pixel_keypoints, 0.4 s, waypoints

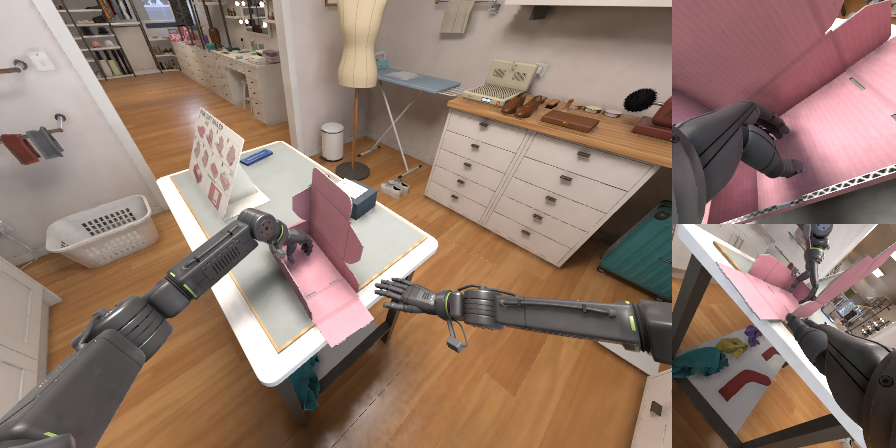R 171 228 634, -21 61 77, -79 -56 24, 25, tips 47 87 62, 23 120 81, 3 129 86, -15 122 82, -33 103 71. L -108 96 730, -1 75 66, -74 44 -51, 41, tips 13 -13 105, 18 -66 105, 3 -66 105, -11 -67 102, -23 -68 92. Base. Head 0 43. Camera 1403, 0 -73 -68

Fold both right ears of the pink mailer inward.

R587602498t500501500i500500501m500499500r499499500 L461509518455561513473544519t500500500i500500500m500500500r500500500l500501500 B500500500
